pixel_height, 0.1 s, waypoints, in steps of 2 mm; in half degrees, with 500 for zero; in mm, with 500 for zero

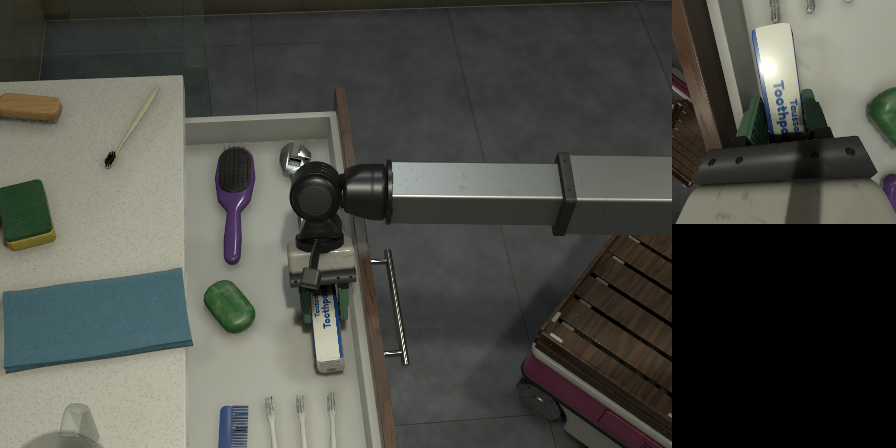R 41 1174 668, 10 82 -57, -99 6 -10, 42. Camera 1895, 4 82 57, 100 -5 0

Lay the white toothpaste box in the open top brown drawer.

R324308360500500500490
